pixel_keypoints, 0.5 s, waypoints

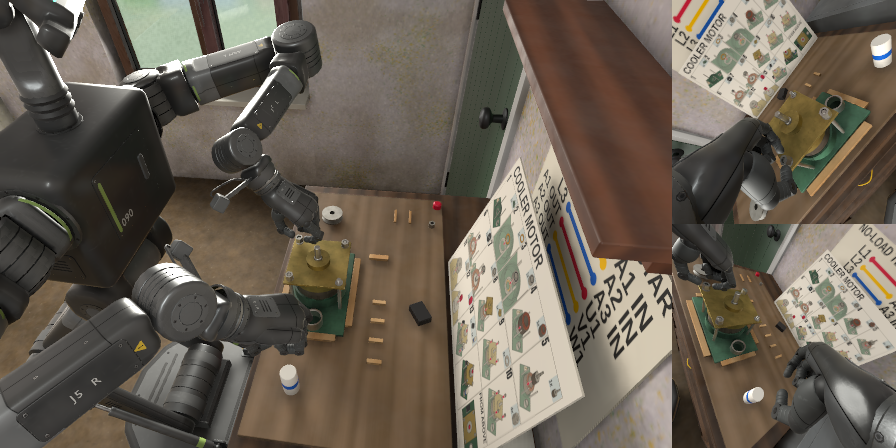R -84 179 648, 3 71 70, 89 -33 30, 9, tips 17 30 106, 18 65 108, 6 43 74, -10 40 66, -21 39 59. L -72 31 880, 7 63 77, -92 -26 30, 9, tips 17 -30 106, 18 -64 108, 6 -43 74, -10 -40 66, -22 -39 60. Base. Camera 744, -3 -71 -70

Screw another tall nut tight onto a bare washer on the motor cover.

R433606499434684498454670501t500500500i501501500m500500500r500500500l500500500 L461461503458525491466517512t500500500i500500500m500500500r500500500l500500500 B500500500
